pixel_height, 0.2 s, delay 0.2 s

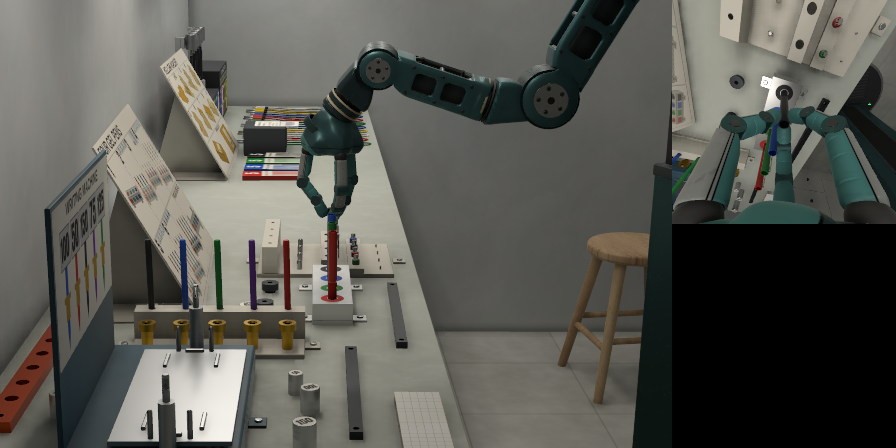R -3 428 1743, -1 100 0, 98 1 -19, 10, tips 0 -13 153, 12 7 153, -12 7 153. Base. Camera 564, 0 25 97, 100 -1 0

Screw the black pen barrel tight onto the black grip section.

R330208135500529500490t500506498i491495496m507496496 B500500500
